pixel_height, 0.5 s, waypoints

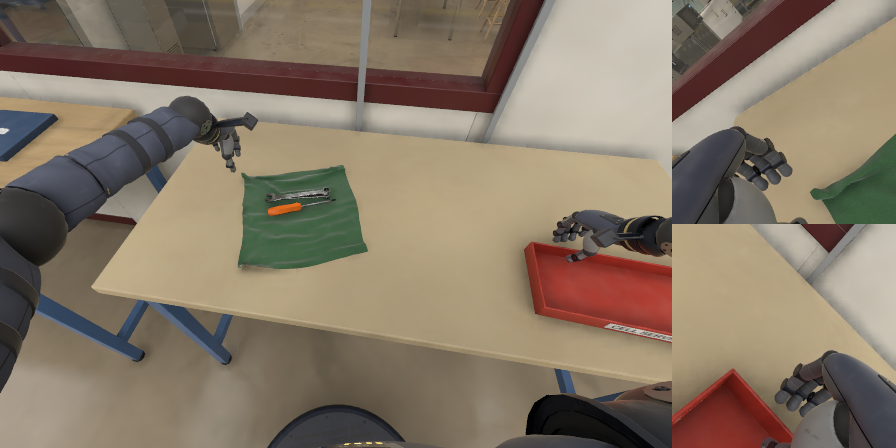R 506 550 367, 0 100 3, -2 -3 100, 35, tips 15 22 124, 21 71 125, 4 72 125, -12 72 121, -28 74 110. L -263 504 605, -1 100 3, 7 3 -100, 42, tips 15 -18 124, 21 -75 126, 4 -75 125, -12 -75 122, -28 -77 109. Base. Camera 586, 0 79 62, 100 0 0

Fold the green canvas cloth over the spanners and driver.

R548223081500497500500t501500500i500500500m500500500r500500500l500500500 L233158083500500500499t500500500i500500500m500500500r500500500l500500500
